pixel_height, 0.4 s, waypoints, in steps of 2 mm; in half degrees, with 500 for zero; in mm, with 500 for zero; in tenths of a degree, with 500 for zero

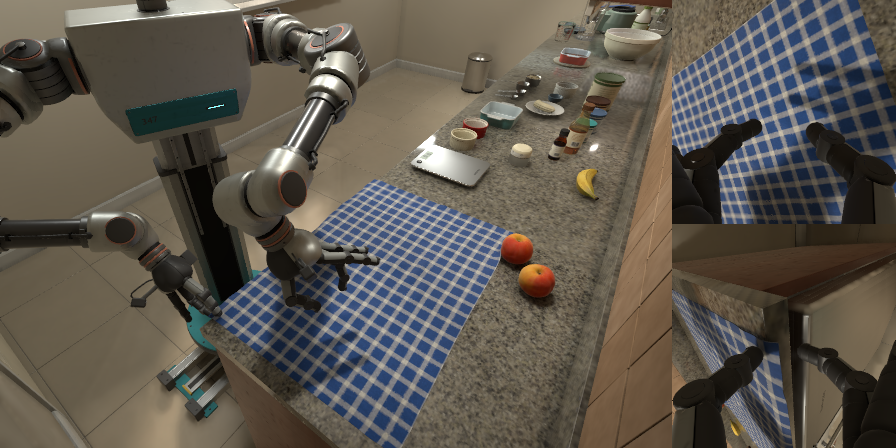R -273 661 476, 63 71 -32, -57 70 42, 32, tips 0 -29 145, 23 100 131, 0 20 147, -23 103 129. L -17 526 415, 50 86 -7, -79 42 -44, 40, tips 0 30 145, 23 -102 129, 0 -28 147, -23 -101 131. Base. Camera 1569, 0 65 76, 100 0 0

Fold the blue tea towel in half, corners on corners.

R210309457500500500493t500500500i500502498m500492500r500499500 L326293522500500500499t500500500i500500500m500500500r500498498 B500500500
